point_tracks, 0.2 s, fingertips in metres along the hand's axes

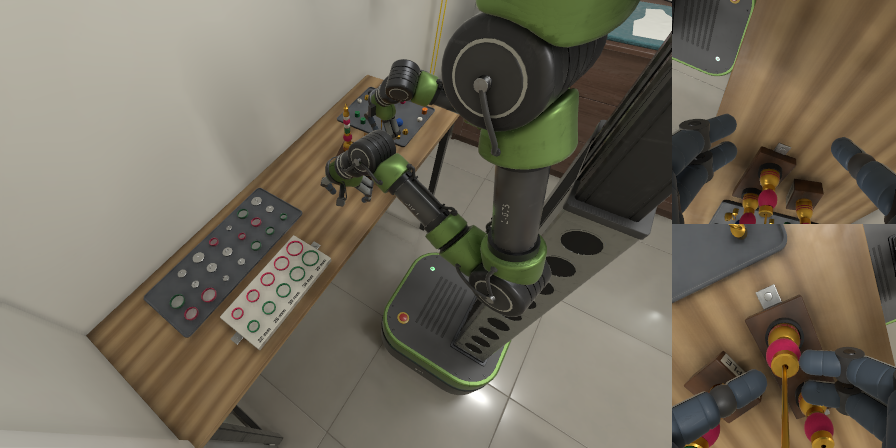R 140 -272 1039, 8 57 82, 59 64 -50, 22, tips 0 -20 129, 12 19 131, -12 19 131. L 35 -84 896, 14 32 94, -97 -15 19, 71, tips 0 45 145, 12 -43 146, -12 -43 147. Base. Camera 1629, -8 -56 -82
0: (381.2, 103.0, 0.941)
1: (375.4, 132.7, 1.050)
2: (384.2, 139.5, 1.029)
3 thumb: (0.000, -0.020, 0.129)
4 index: (0.012, 0.019, 0.131)
5 middle: (-0.012, 0.019, 0.131)
10: (342.8, 171.1, 0.783)
11: (331.7, 189.5, 0.905)
12: (364.7, 194.0, 0.887)
13 thumb: (0.000, 0.045, 0.145)
14 index: (0.012, -0.043, 0.146)
15 middle: (-0.012, -0.043, 0.147)
base: (0.000, 0.000, 0.000)

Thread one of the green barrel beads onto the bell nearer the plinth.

0: (381.2, 102.9, 0.941)
1: (373.6, 131.3, 1.054)
2: (386.1, 141.0, 1.024)
3 thumb: (0.000, -0.036, 0.141)
4 index: (0.012, 0.034, 0.142)
5 middle: (-0.012, 0.034, 0.141)
10: (342.9, 171.2, 0.783)
11: (331.6, 189.6, 0.905)
12: (364.8, 194.1, 0.887)
